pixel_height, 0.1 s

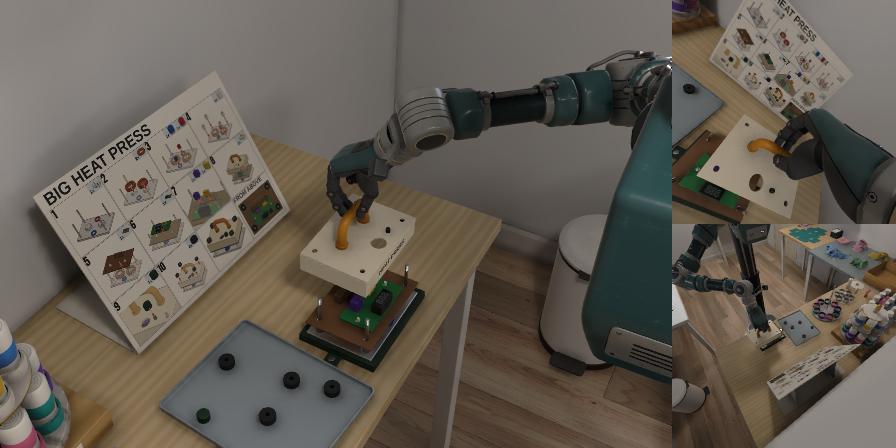R 20 832 973, 1 100 1, -87 0 49, 10, tips 15 34 124, 25 59 125, 6 59 125, -10 42 56, -22 42 51. Base. Camera 1024, -1 66 75, 100 1 0

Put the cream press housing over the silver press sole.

R354218190499500498490t504528488i497485494m500486493r500500500l501499501 B500500500
